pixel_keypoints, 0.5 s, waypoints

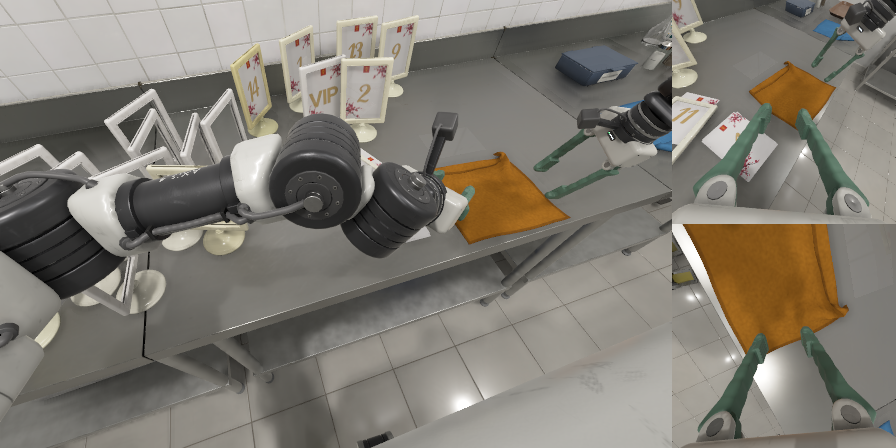R 464 -97 628, -23 39 89, -9 -92 38, 53. L 193 -61 492, 57 -19 80, 74 55 -40, 40. Camera 514, 0 -58 -81

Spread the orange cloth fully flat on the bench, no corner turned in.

R819424460737472455738446455 L622517659648506636624485624
